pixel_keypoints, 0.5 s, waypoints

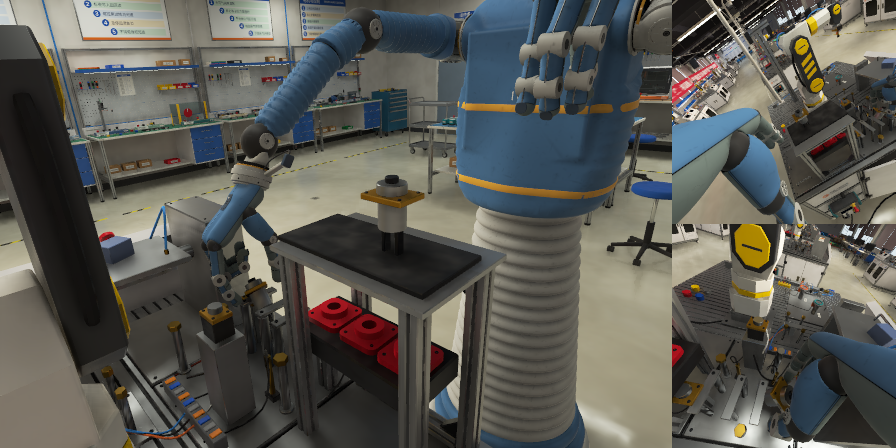R -176 132 902, 35 90 25, -81 43 -40, 49, tips 26 23 198, 26 127 200, 10 70 120, -18 65 107. L 315 -184 575, 6 93 36, 72 -28 63, 154, tips 27 17 196, 37 -167 198, 7 -168 200, -22 -169 194. Camera 1498, -6 -93 -35

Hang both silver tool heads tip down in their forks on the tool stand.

R397515501428582496410596507t500519500i501483500m500500500r500500500 L737157499
